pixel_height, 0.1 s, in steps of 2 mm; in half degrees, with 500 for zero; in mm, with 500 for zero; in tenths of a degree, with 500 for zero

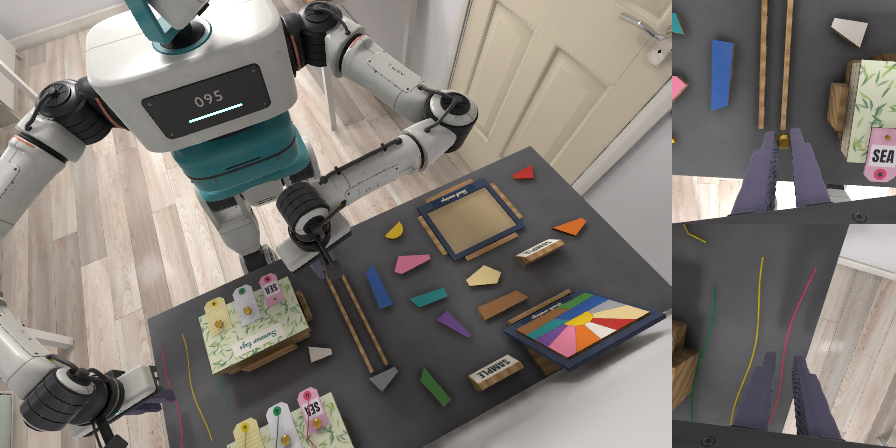R -419 740 7, 0 100 0, -85 0 -53, 19. L -84 679 256, 1 100 1, -81 1 -59, 15. Base. Camera 1598, -8 88 47, 100 9 0

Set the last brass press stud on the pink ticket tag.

R161400428 L298278462499500501485 B500500500
